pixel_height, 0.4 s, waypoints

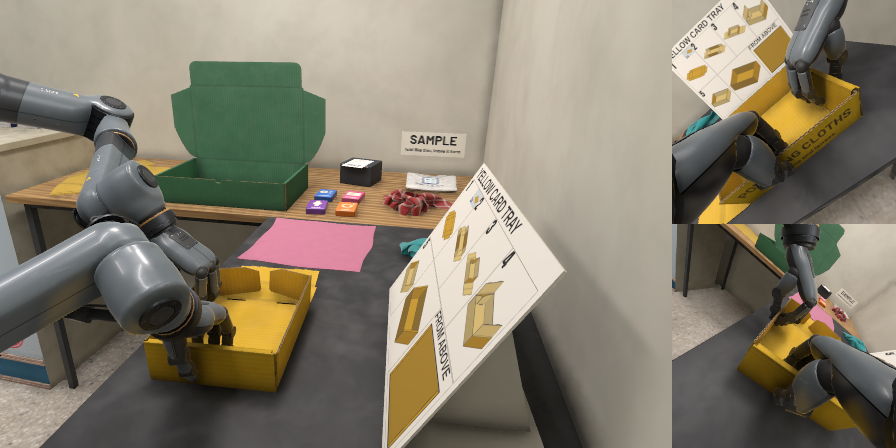R -194 417 527, 0 100 6, 16 -5 99, 17, tips 17 36 122, 26 69 124, 6 70 124, -15 70 121. L -241 407 667, -5 100 0, -98 -5 21, 0, tips 17 -38 123, 24 -52 124, 6 -52 123, -13 -51 120. Base. Camera 444, 0 35 93, 100 -1 0

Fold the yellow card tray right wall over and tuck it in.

R194367027502500500485t503520492i499486496m500493498r500497499 L190308035500500500500t503476490i499513494m500503499r500504498 B500500500
